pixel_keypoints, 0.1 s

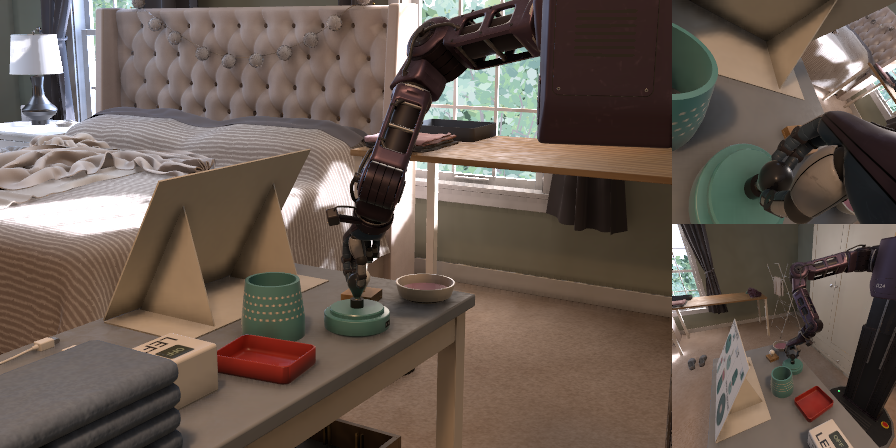R 35 92 1527, 2 98 22, -26 -21 94, 26, tips 13 20 104, 20 58 106, 5 58 105, -8 33 49, -18 34 45. Base. Camera 516, -1 -98 -22

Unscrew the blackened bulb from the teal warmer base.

R519478500526585507514580493t501512498i499491498m500495499r499501499l500500499 B500500500
